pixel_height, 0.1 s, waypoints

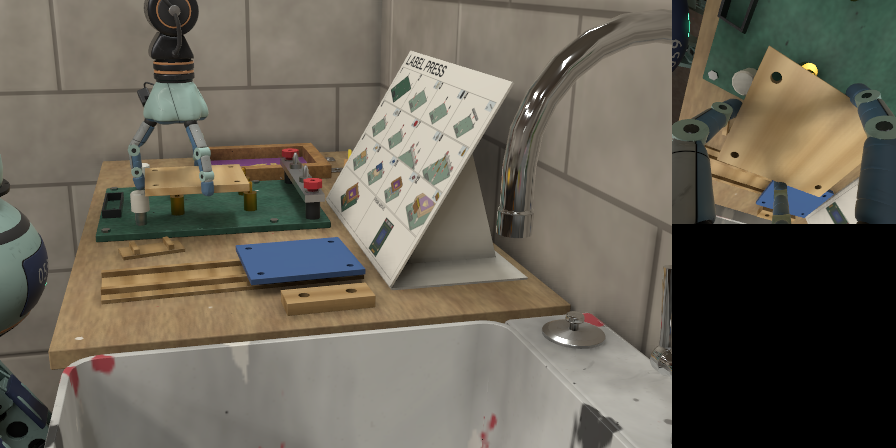R -241 302 1177, 0 100 -1, 97 1 23, 132, tips 0 -57 149, 73 36 146, -74 37 145. Base. Camera 391, 0 30 95, 100 -1 0

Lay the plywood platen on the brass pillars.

R189166090502496500486t500512500i466490506m534490507 B500500500
